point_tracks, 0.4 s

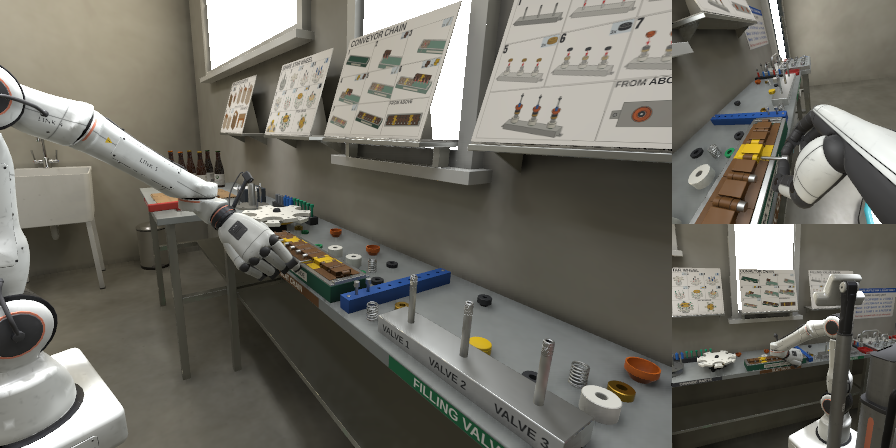R -96 104 870, 64 61 47, 43 23 -87, 0, tips 24 52 154, 26 80 156, 9 64 89, -14 61 79, -31 59 72. Base. Camera 364, 1 -97 -25
0: (258.8, 236.8, 0.814)
1: (294.0, 264.8, 0.879)
2: (296.8, 267.6, 0.862)
3: (0.024, 0.052, 0.154)
4: (0.026, 0.080, 0.156)
5: (0.009, 0.064, 0.089)
6: (-0.014, 0.061, 0.079)
7: (-0.031, 0.059, 0.072)
base: (0.000, 0.000, 0.000)

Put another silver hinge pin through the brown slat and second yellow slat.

0: (262.1, 236.0, 0.819)
1: (297.1, 264.2, 0.883)
2: (299.7, 267.0, 0.866)
3: (0.025, 0.060, 0.151)
4: (0.027, 0.073, 0.153)
7: (-0.030, 0.059, 0.072)
